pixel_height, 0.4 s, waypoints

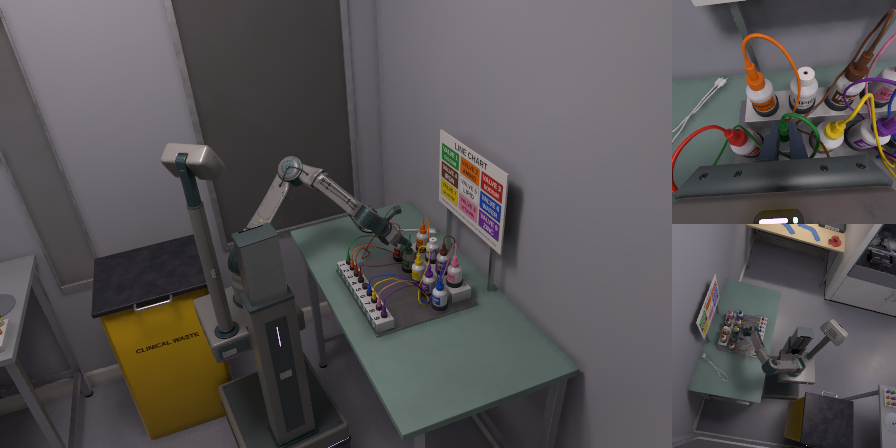R 169 1160 1696, 66 71 25, 34 1 -94, 12. Base. Camera 1295, -4 53 85, 100 9 0

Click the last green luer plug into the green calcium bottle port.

R406244125501500500488 B500500500
